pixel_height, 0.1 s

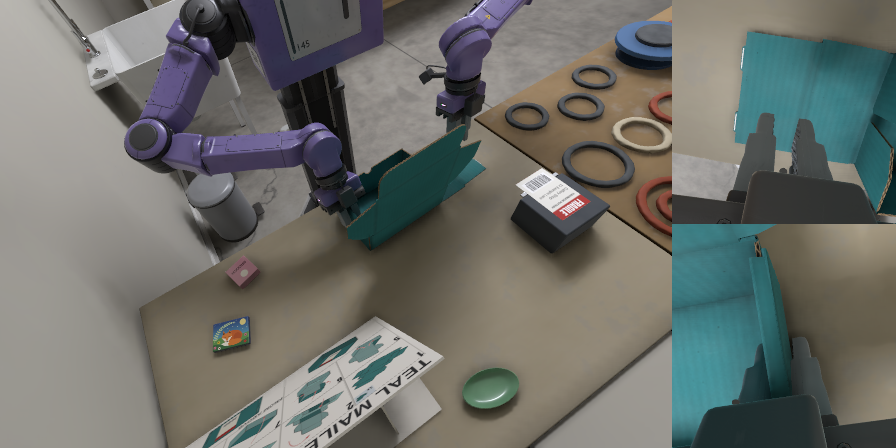R -52 630 403, 26 88 -41, -83 -1 -55, 15. L 204 560 589, 7 99 -12, -83 -1 -55, 17. Base. Camera 653, -13 83 55, 99 15 0

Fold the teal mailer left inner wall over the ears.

R355229015498499498498 L471135063497500497498 B500500500
